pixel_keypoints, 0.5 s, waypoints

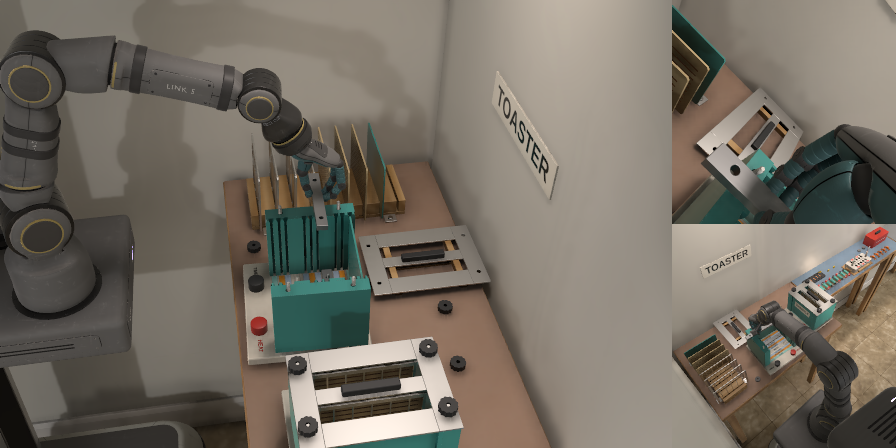R -30 -53 1300, -11 76 64, 99 1 16, 13, tips 13 26 105, 18 51 106, 4 52 105. Base. Camera 1009, 0 -76 -65

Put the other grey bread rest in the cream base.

R468409465456497469469498467t502516495i499489496m500495498 B500500500
